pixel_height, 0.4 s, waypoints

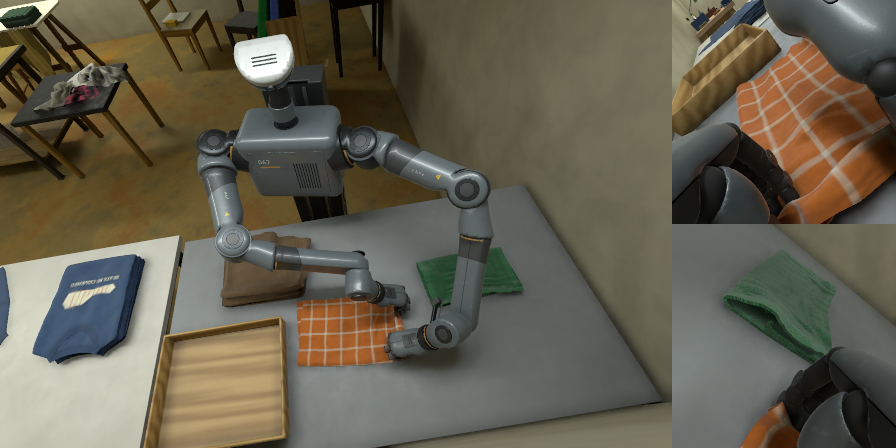R 81 982 348, -1 100 0, 100 1 5, 30, tips 16 20 123, 25 67 125, 6 66 124, -14 66 121. L 91 982 209, -2 100 -2, 100 2 7, 14, tips 16 -29 124, 25 -61 125, 6 -59 125, -13 -55 121. Base. Camera 999, -9 82 56, 99 10 0

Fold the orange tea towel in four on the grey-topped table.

R389301013501500501486t501506500i499491499m500492500r500492500 L397345014500501502486t500492500i500507500m500508500r500507500 B500500500
